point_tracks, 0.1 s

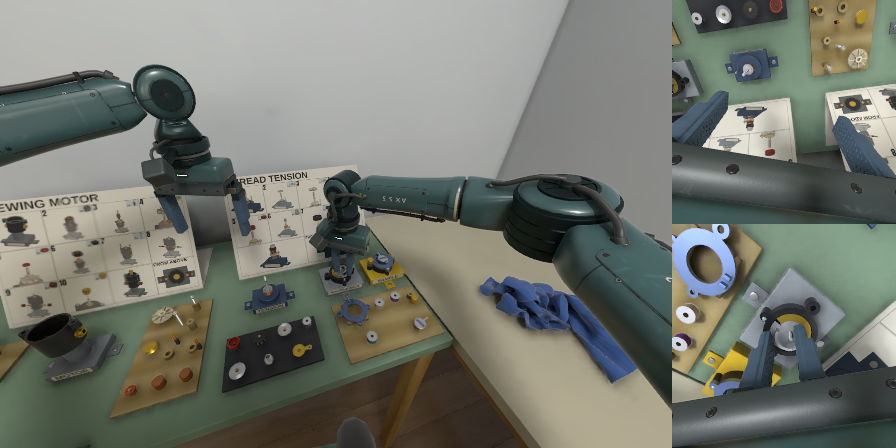R 17 107 546, 1 84 54, -93 -20 32, 22. L -223 5 406, 0 84 55, -100 -4 6, 110. Base. Camera 438, 0 -84 -55
0: (342.3, 225.9, 0.481)
1: (350.2, 269.1, 0.539)
2: (334.1, 264.6, 0.553)
10: (188.1, 160.1, 0.340)
11: (177.4, 224.4, 0.409)
12: (246.8, 227.1, 0.402)
base: (0.000, 0.000, 0.000)

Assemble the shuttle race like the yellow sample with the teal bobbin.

0: (342.4, 225.8, 0.481)
1: (352.2, 269.6, 0.538)
2: (332.3, 264.0, 0.554)
